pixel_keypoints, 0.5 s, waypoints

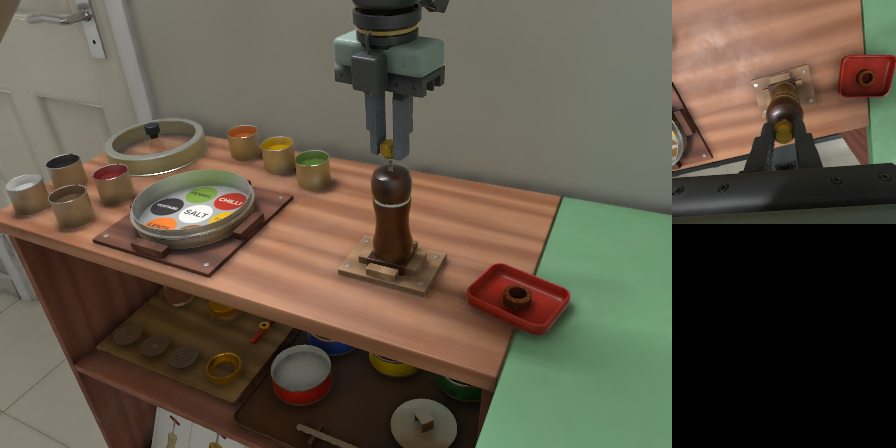R 62 -91 650, 7 83 55, 79 29 -54, 21. Camera 462, -7 -83 -55

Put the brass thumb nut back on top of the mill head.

R551244513546394504560400521
